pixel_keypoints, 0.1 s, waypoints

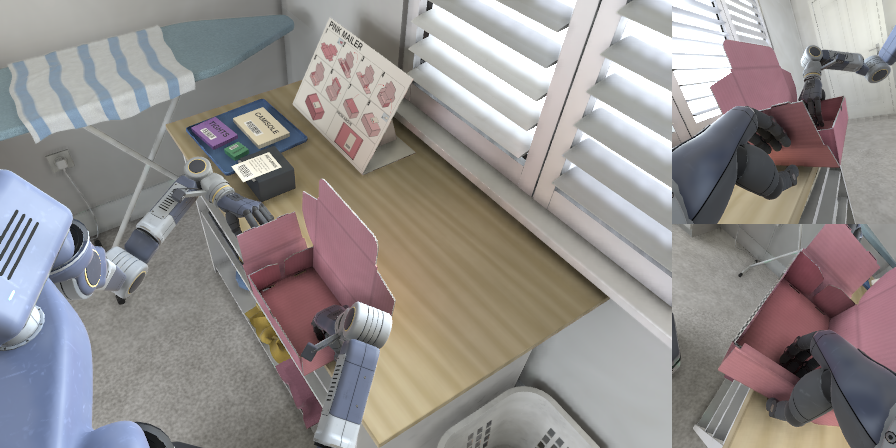R -11 259 1132, 3 71 70, -50 -60 62, 46, tips 15 18 124, 21 83 125, 4 76 125, -12 73 122, -28 75 109. L -193 50 1263, 35 94 7, -73 22 65, 27, tips 16 -29 122, 21 -70 124, 4 -73 124, -13 -76 122, -27 -78 109. Base. Camera 1773, -1 -69 -72

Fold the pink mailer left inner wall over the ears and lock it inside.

R491636509501701509488676502t500503499i500496500m500499500r500500500l500500500 L409458480420531495433529483t499507502i500496501m500499502r500503500l500502500 B500500500
